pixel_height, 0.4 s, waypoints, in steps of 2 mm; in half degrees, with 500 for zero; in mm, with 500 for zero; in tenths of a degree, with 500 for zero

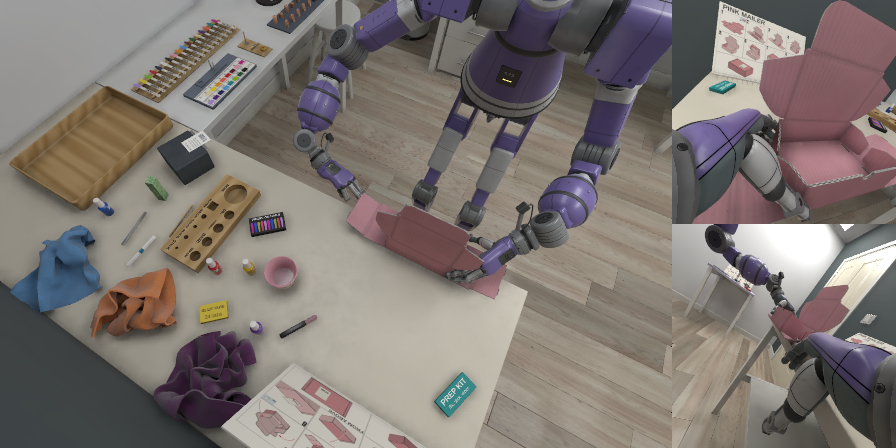R 33 950 610, 33 89 -33, 62 -47 -63, 83, tips 15 -2 125, 24 96 126, 6 95 125, -10 41 66. L 307 890 391, -68 64 36, 49 2 87, 96, tips 17 13 122, 21 -116 118, 4 -112 123, -11 -107 122. Base. Camera 1700, -2 88 48, 100 2 0

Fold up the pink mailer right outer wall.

R360199382499499500501t500501501i500500500m500499500r500500500 L456254404500500500500t496463501i498523506m503520503r499508502 B500500500
